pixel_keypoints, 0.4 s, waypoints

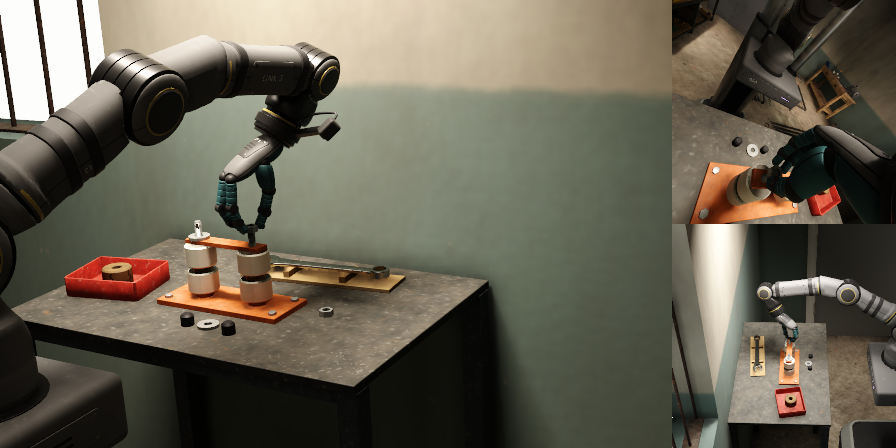R -114 -2 1431, 6 96 28, -91 17 -37, 13, tips 13 27 104, 20 52 105, 5 52 105. Base. Camera 1319, -6 -96 -28

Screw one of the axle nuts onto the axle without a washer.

R406379502422507500408511505t501508498i499497499m500497499 B500500500
